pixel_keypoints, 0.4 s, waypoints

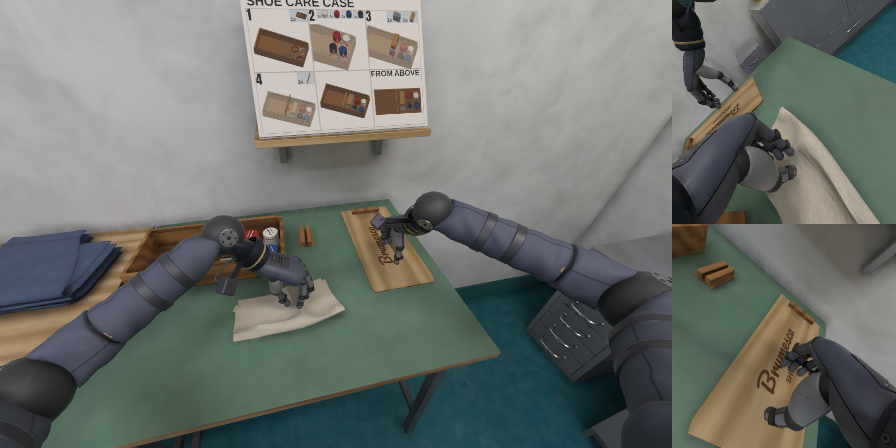R 148 69 681, 0 80 61, -20 -59 78, 60, tips 15 9 125, 21 84 126, 4 84 125, -13 85 122, -28 87 109. L -98 176 579, 1 80 60, -99 8 -10, 13, tips 15 -34 125, 22 -60 128, 3 -63 126, -14 -66 124, -32 -67 112. Base. Head -11 37. Camera 1323, 0 -80 -60

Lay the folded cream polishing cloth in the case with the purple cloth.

R560482498560551505548524495t500500500i500500500m500499500r500500500l500500500 L450555492438615489474608497t501525499i499475498m501480499r502481498l504480497 B500500500
